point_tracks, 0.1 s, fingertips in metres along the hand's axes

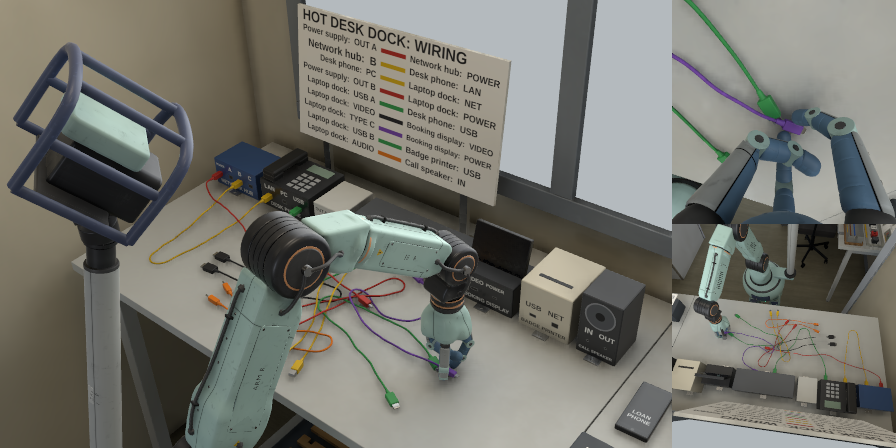R 201 263 1611, 3 82 57, 80 32 -51, 29, tips 0 29 102, 17 9 146, -17 9 146. Base. Camera 1179, -7 -81 -58
0: (445.5, 315.3, 1.542)
1: (431.9, 358.9, 1.623)
2: (454.4, 369.5, 1.598)
3 thumb: (0.000, 0.029, 0.102)
4 index: (0.017, 0.009, 0.146)
5 middle: (-0.017, 0.009, 0.146)
base: (0.000, 0.000, 0.000)

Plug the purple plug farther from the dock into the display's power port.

0: (446.1, 316.5, 1.543)
1: (432.4, 359.9, 1.624)
2: (454.9, 370.6, 1.599)
3 thumb: (0.000, 0.028, 0.102)
5 middle: (-0.016, 0.009, 0.146)
